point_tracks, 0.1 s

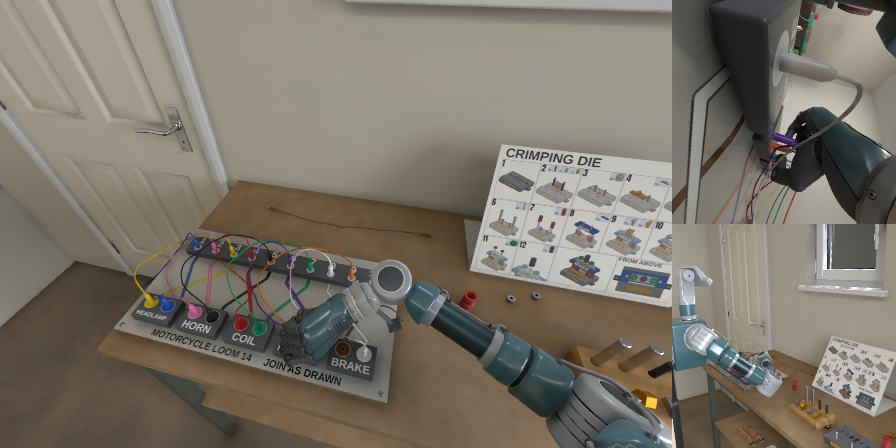R -94 206 550, -83 13 54, -35 63 -69, 12, tips 18 28 106, 17 66 108, 6 44 76, -10 41 65, -21 39 59. Base. Camera 1430, 0 -72 -69
0: (338.5, 336.9, 0.486)
1: (289.2, 324.2, 0.562)
2: (281.2, 339.4, 0.539)
3: (0.018, 0.028, 0.106)
4: (0.017, 0.066, 0.108)
5: (0.006, 0.044, 0.076)
6: (-0.010, 0.041, 0.065)
7: (-0.021, 0.039, 0.059)
base: (0.000, 0.000, 0.000)

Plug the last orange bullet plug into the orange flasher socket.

0: (339.6, 337.1, 0.485)
1: (290.0, 324.5, 0.560)
2: (282.1, 339.5, 0.538)
3: (0.017, 0.028, 0.106)
4: (0.017, 0.066, 0.107)
5: (0.005, 0.045, 0.077)
6: (-0.010, 0.040, 0.066)
